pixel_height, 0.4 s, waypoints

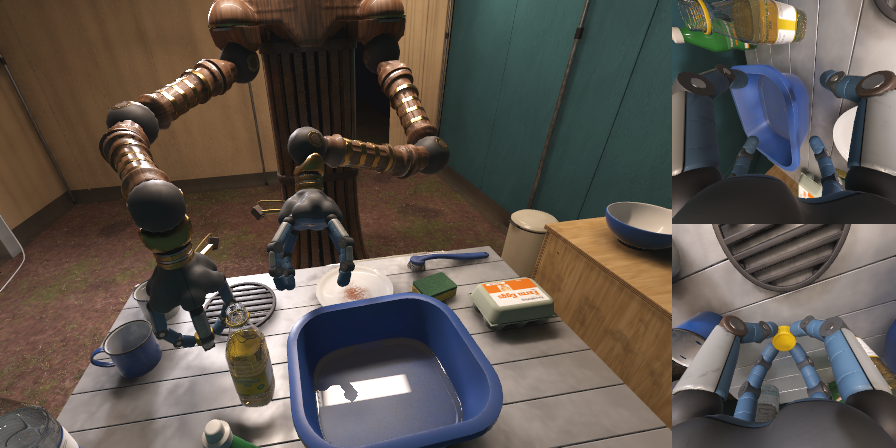R -289 498 444, 0 100 -1, 57 -1 -82, 31, tips 0 -25 178, 26 0 178, 0 25 179, -24 0 178. L -62 412 493, 3 74 -67, -73 47 49, 135, tips 0 77 179, 77 0 179, 0 -77 179, -77 0 179. Camera 583, -2 50 86, 100 5 0

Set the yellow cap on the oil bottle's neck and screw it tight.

R190296181501443500486t500511495i483500491m500484492r515500492 L307280167493500500501t500500500i501500500m500499500r499500500
